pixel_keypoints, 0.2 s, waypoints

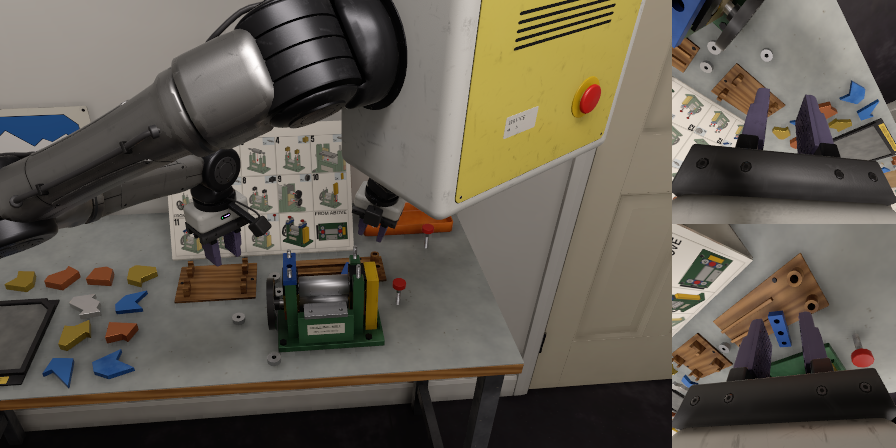R 79 11 1229, -13 67 73, 92 36 -17, 31. L -197 47 1003, 1 82 57, -74 39 -55, 30. Base. Camera 830, -1 -82 -57

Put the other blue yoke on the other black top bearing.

R534475488512524491534538493 L353466505353563501372541508 B500500500
